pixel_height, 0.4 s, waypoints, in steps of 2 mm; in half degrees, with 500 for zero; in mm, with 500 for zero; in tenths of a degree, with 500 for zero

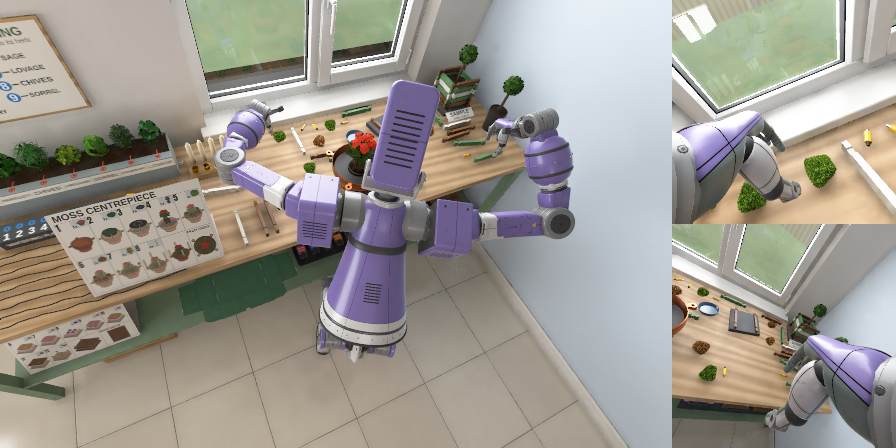R 614 815 866, 0 100 0, -5 0 100, 43, tips 15 7 125, 15 86 125, 7 43 75, -10 40 66. L -197 1061 1145, 22 97 11, 45 0 -89, 33, tips 16 -14 124, 15 -80 125, 6 -44 74, -10 -40 66. Base. Camera 1947, 8 84 53, 100 -9 0

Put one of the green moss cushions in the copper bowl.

R491145566500500500501t500500500i500501500r500500500 L278133416500496500499t500500500i500500500m500500500r500500500 B500500500
